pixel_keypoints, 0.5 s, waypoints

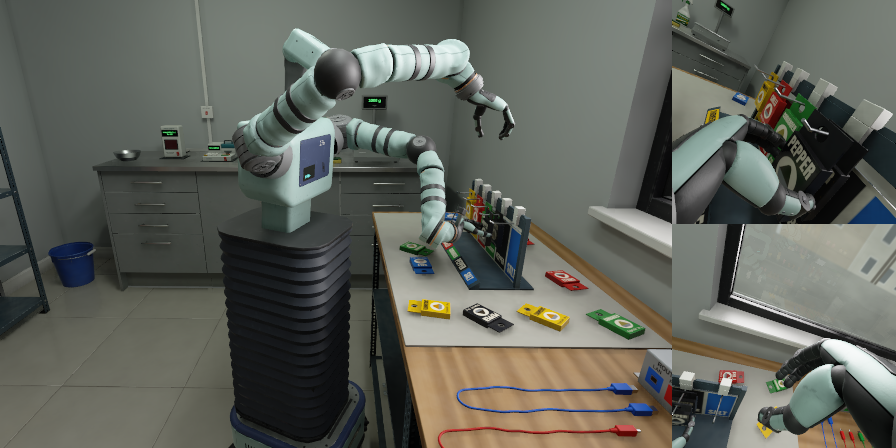R 374 -219 955, 17 79 59, 90 12 -41, 34, tips 12 16 104, 18 63 105, 3 63 105. L 444 20 1187, 97 23 7, -1 33 -94, 51, tips 12 -6 104, 18 -69 106, 4 -70 105. Base. Camera 538, 0 -94 -33

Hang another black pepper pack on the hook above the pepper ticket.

R657289500641363500665364500t500500500i500500500m500500500 L611496501654518497645503504t500501500i500499500m500498500 B500500500
